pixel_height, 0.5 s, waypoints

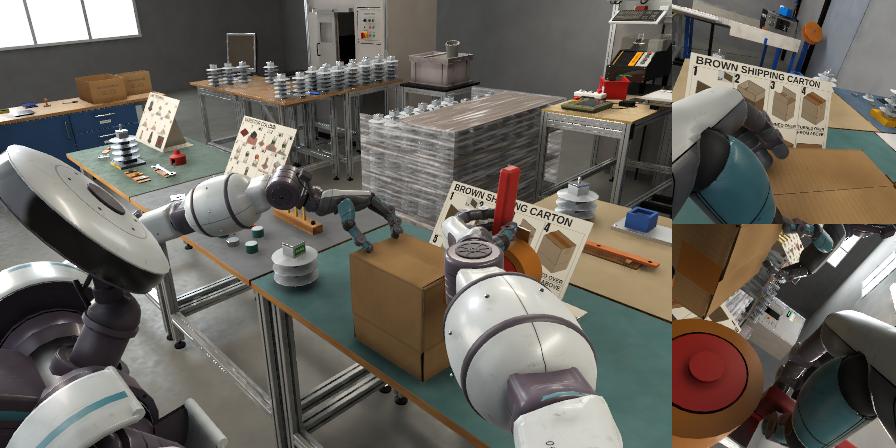R 274 405 880, 78 -1 63, -62 5 78, 16, tips 27 40 153, 33 78 154, 8 75 153. L 78 533 1118, 55 63 -54, -76 12 -64, 70, tips 22 -13 153, 30 -103 155, 6 -103 154. Base. Camera 796, -2 41 91, 100 5 0

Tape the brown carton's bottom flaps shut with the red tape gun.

R457202405467501475486t495523492i498487496m500493497 L381238256500500501501t495501499i500500499m499503500 B500500500
